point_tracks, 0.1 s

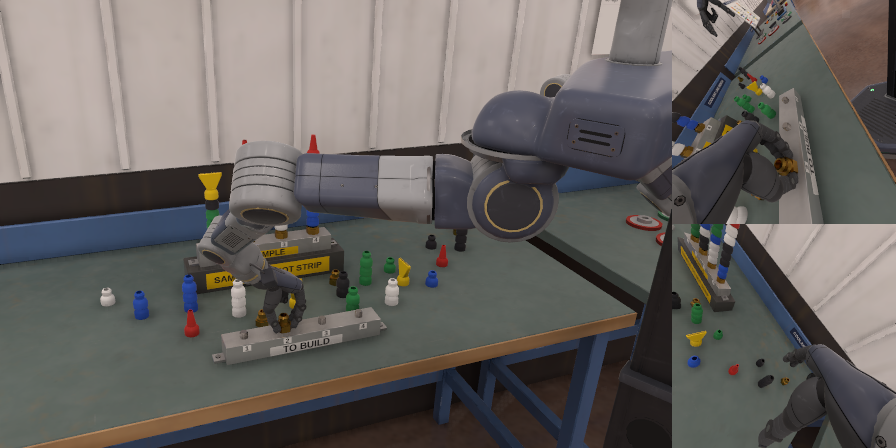R 389 -127 1439, -2 92 40, -74 -28 61, 96, tips 15 -12 123, 24 105 124, 6 106 125, -10 40 66, -21 39 60. L -100 194 1173, -1 91 41, -78 25 -58, 20, tips 17 -28 124, 24 -62 125, 6 -64 125, -10 -43 56, -22 -41 51. Base. Camera 1555, 2 -92 -40
0: (502.9, 121.1, 1.392)
1: (518.6, 175.7, 1.404)
2: (475.0, 164.8, 1.475)
3: (0.015, -0.012, 0.123)
4: (0.024, 0.105, 0.124)
5: (0.006, 0.106, 0.125)
6: (-0.010, 0.040, 0.066)
7: (-0.021, 0.039, 0.060)
10: (282.3, 267.8, 1.124)
11: (275.3, 325.1, 1.162)
12: (292.3, 318.0, 1.185)
13: (0.017, -0.028, 0.124)
14: (0.024, -0.062, 0.125)
15: (0.006, -0.064, 0.125)
16: (-0.010, -0.043, 0.056)
17: (-0.022, -0.041, 0.051)
base: (0.000, 0.000, 0.000)

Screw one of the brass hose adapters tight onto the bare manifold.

0: (502.9, 121.2, 1.393)
1: (518.5, 175.8, 1.405)
2: (475.0, 164.9, 1.476)
4: (0.024, 0.106, 0.124)
5: (0.005, 0.106, 0.125)
10: (281.4, 267.1, 1.128)
11: (276.6, 321.8, 1.173)
12: (289.3, 320.3, 1.179)
13: (0.014, -0.049, 0.117)
14: (0.022, -0.054, 0.123)
15: (0.005, -0.056, 0.121)
